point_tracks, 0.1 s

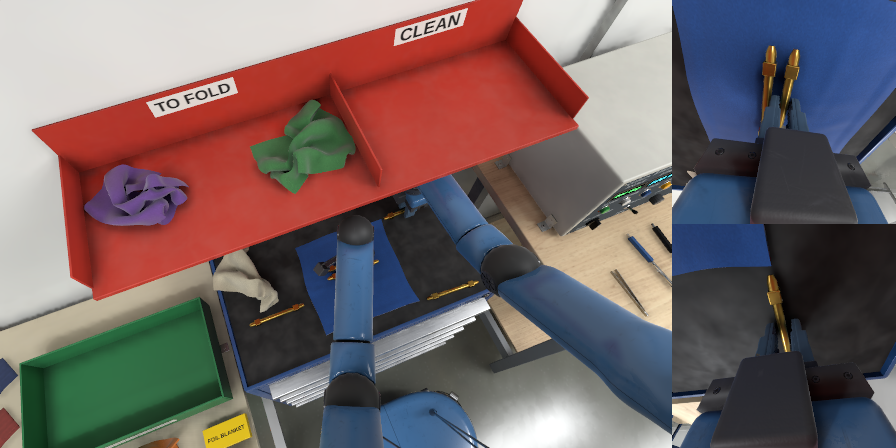R 194 -43 1106, 3 44 90, -38 -82 42, 22. L 44 116 1028, 2 44 90, 35 84 -42, 15. Base. Camera 991, -2 -44 -90
0: (412.1, 184.3, 0.999)
1: (409.2, 213.6, 1.097)
2: (402.3, 201.4, 1.115)
10: (353.3, 251.0, 0.920)
11: (354.8, 274.6, 1.021)
12: (349.8, 262.6, 1.035)
base: (0.000, 0.000, 0.000)

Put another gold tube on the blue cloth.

0: (412.1, 184.4, 0.999)
1: (407.4, 210.5, 1.102)
2: (404.1, 204.6, 1.111)
10: (353.4, 251.0, 0.921)
11: (355.5, 276.4, 1.020)
12: (349.1, 260.9, 1.038)
